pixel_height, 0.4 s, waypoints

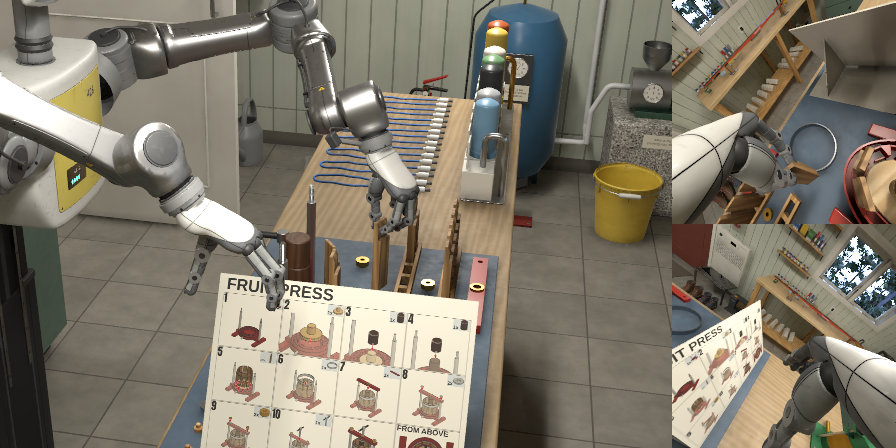R -128 748 1280, 0 100 0, 98 0 -18, 104, tips 9 -10 133, 25 112 135, 7 113 135, -11 113 131. L 110 874 1743, -15 98 12, -78 -19 59, 4, tips 16 -37 136, 26 -57 132, 2 -57 129, -11 -44 71. Base. Camera 1110, 1 45 89, 100 -2 0

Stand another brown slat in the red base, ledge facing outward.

R233289362 L349240257500519500496t507466486i496512494m503512493r500500499 B500500500
